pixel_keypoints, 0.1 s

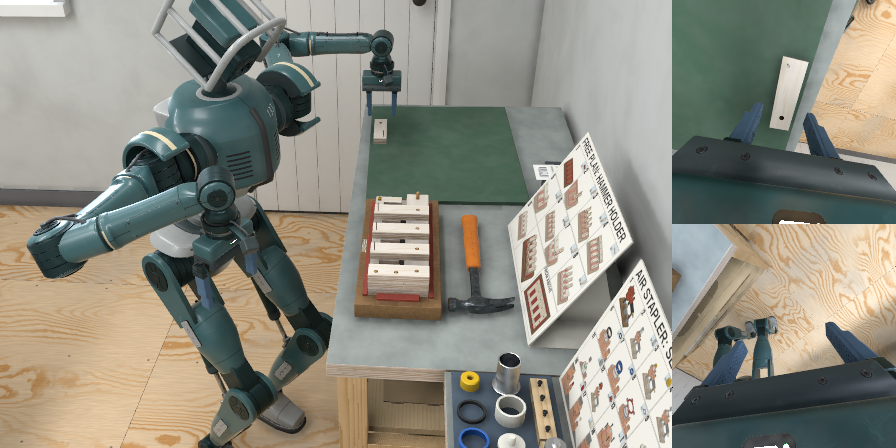R -197 111 1365, 3 82 57, -58 47 -66, 110. L 134 -332 2168, 3 82 57, -100 -3 8, 58. Base. Camera 1899, -3 -82 -56

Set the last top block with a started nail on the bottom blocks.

R386509500 L545279501531334501557335501 B500500500
